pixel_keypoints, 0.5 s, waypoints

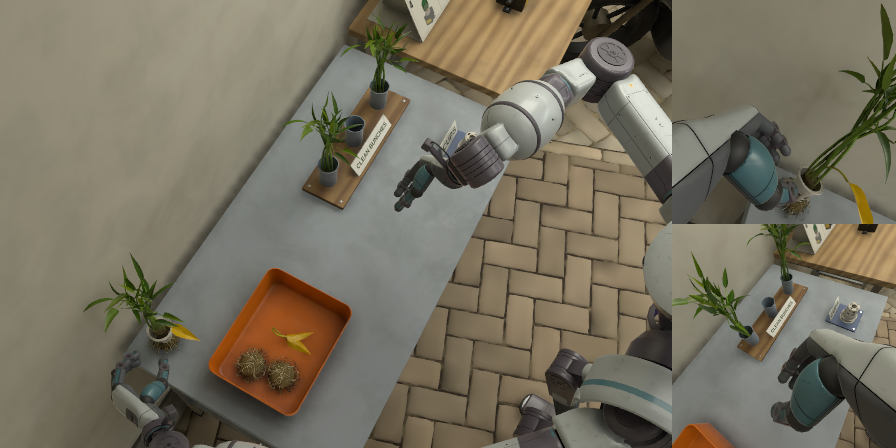R 154 -59 1518, -59 62 51, 17 -52 84, 32, tips 21 32 153, 30 84 154, 6 84 155. L -426 316 1489, 10 -57 82, 99 11 -4, 42, tips 21 -27 153, 33 -89 154, 9 -90 154. Base. Camera 1598, 2 -44 -90

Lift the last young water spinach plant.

R599409500564468502566453499t500499499i500500500m499500500 L299726519332670517303665518t500500500i500500500 B500500500
